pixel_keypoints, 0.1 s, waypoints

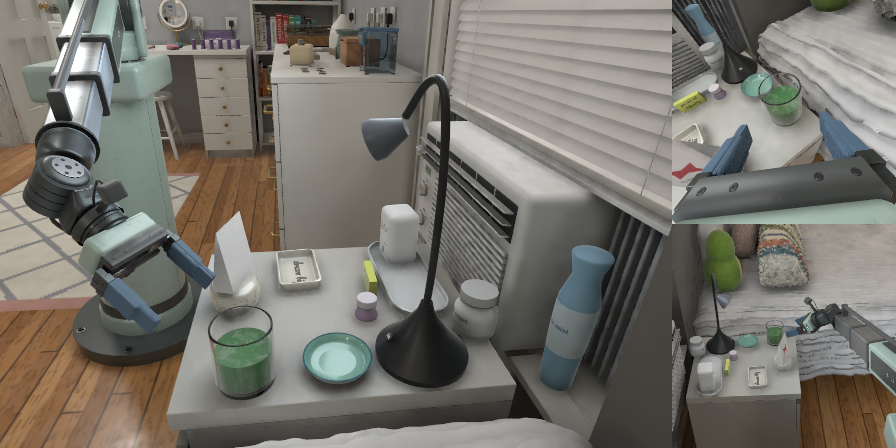R -207 96 570, 75 67 -3, -40 40 -83, 94. Camera 444, 1 -90 -44

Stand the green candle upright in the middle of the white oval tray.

R298540489391597493334672491
